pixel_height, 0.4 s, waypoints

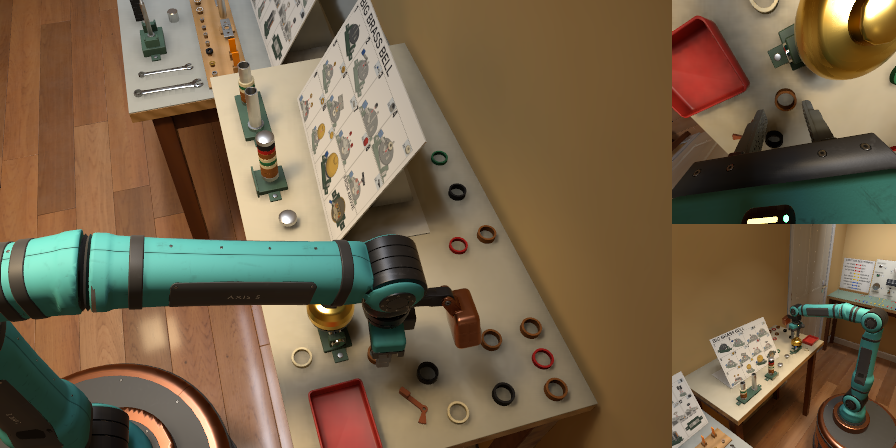R 71 906 411, 0 100 1, -8 -1 100, 50. Camera 959, 0 81 58, 100 0 0

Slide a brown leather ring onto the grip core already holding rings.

R378352014500500500500
